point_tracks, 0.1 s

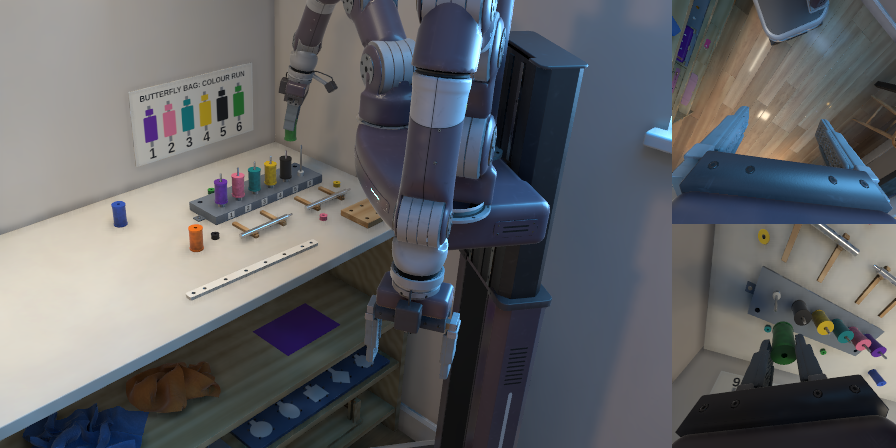R -121 -270 1984, -22 84 50, -14 48 -87, 32. L 102 188 1045, -3 87 49, 95 18 -26, 94. Base. Camera 1704, 4 -88 -48
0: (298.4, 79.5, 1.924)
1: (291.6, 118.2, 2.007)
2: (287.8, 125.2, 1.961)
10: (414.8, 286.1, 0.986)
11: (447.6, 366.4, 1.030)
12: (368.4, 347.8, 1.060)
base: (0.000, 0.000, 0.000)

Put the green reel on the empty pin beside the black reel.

0: (308.6, 77.8, 1.925)
1: (300.8, 117.2, 2.003)
2: (298.4, 123.2, 1.965)
10: (414.4, 286.0, 0.986)
11: (447.3, 366.3, 1.030)
12: (368.2, 347.7, 1.060)
